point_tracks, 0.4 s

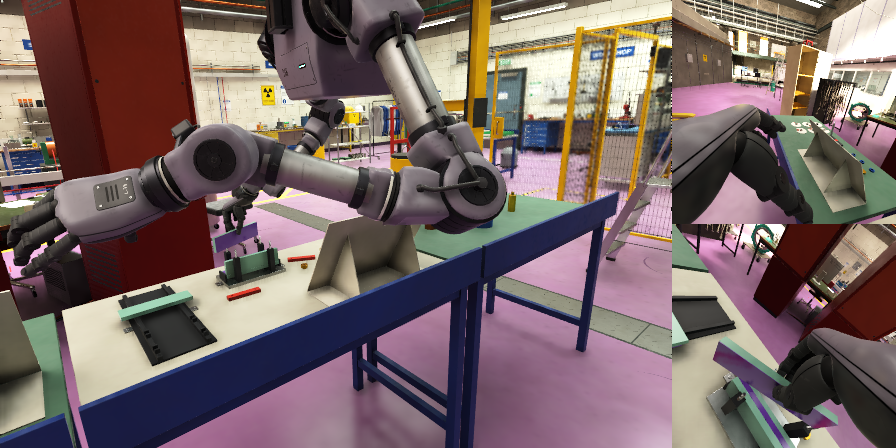R -343 23 1360, 3 96 28, -87 -11 47, 6, tips 15 36 123, 21 57 125, 5 56 125, -12 42 56, -28 40 51. L -323 15 504, -58 54 61, 73 2 68, 96, tips 15 12 123, 26 -105 124, 5 -106 125, -16 -106 122, -40 -102 103. Base. Camera 569, -4 -96 -28
0: (231.1, 195.4, 1.326)
1: (237.5, 230.2, 1.354)
2: (231.8, 229.3, 1.366)
3: (0.015, 0.036, 0.123)
4: (0.021, 0.057, 0.125)
5: (0.005, 0.056, 0.125)
6: (-0.012, 0.042, 0.056)
7: (-0.028, 0.040, 0.051)
10: (100.5, 177.1, 0.431)
11: (129.4, 234.9, 0.543)
12: (21.6, 235.0, 0.464)
13: (0.015, 0.012, 0.123)
14: (0.026, -0.105, 0.124)
15: (0.005, -0.106, 0.125)
16: (-0.016, -0.106, 0.122)
17: (-0.040, -0.102, 0.103)
base: (0.000, 0.000, 0.000)

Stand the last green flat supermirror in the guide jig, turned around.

0: (238.3, 192.2, 1.367)
1: (243.1, 226.1, 1.395)
2: (240.4, 224.9, 1.410)
3: (0.020, 0.068, 0.107)
4: (0.020, 0.039, 0.117)
5: (0.005, 0.041, 0.116)
6: (-0.012, 0.042, 0.057)
7: (-0.027, 0.039, 0.052)
10: (100.3, 177.2, 0.431)
11: (129.1, 235.1, 0.543)
12: (21.3, 235.1, 0.464)
